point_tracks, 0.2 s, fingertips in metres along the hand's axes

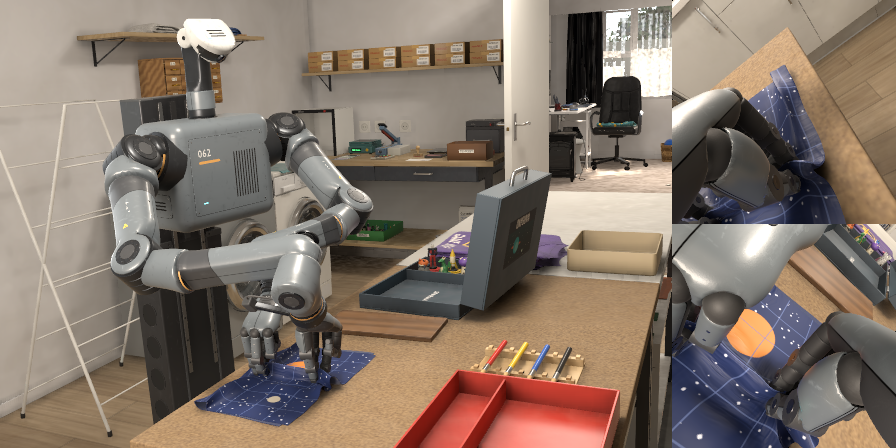R -35 265 1362, 4 98 19, 36 -19 91, 0, tips 17 36 124, 24 51 125, 6 49 123, -13 42 57. L -139 263 1403, 6 98 20, 34 -21 92, 0, tips 15 -36 124, 24 -52 125, 6 -52 125, -13 -41 57. Base. Camera 546, -5 -98 -19
0: (312.2, 306.5, 1.339)
1: (313.2, 372.6, 1.353)
2: (317.4, 368.5, 1.371)
3 thumb: (0.017, 0.036, 0.124)
4 index: (0.024, 0.051, 0.125)
5 middle: (0.006, 0.049, 0.123)
6 ring: (-0.013, 0.042, 0.057)
10: (254.9, 302.9, 1.379)
11: (262.4, 363.0, 1.412)
12: (257.7, 367.0, 1.394)
13 thumb: (0.015, -0.036, 0.124)
14 index: (0.024, -0.052, 0.125)
15 middle: (0.006, -0.052, 0.125)
16 ring: (-0.013, -0.041, 0.057)
base: (0.000, 0.000, 0.000)

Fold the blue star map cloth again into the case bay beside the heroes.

0: (311.2, 291.9, 1.334)
1: (312.3, 358.4, 1.348)
2: (316.5, 354.4, 1.366)
3 thumb: (0.021, 0.070, 0.108)
4 index: (0.022, 0.032, 0.116)
5 middle: (0.006, 0.036, 0.115)
6 ring: (-0.013, 0.042, 0.056)
10: (253.3, 289.3, 1.375)
11: (261.0, 349.8, 1.408)
12: (256.2, 353.8, 1.390)
13 thumb: (0.021, -0.070, 0.108)
14 index: (0.023, -0.034, 0.117)
15 middle: (0.006, -0.037, 0.116)
16 ring: (-0.013, -0.041, 0.058)
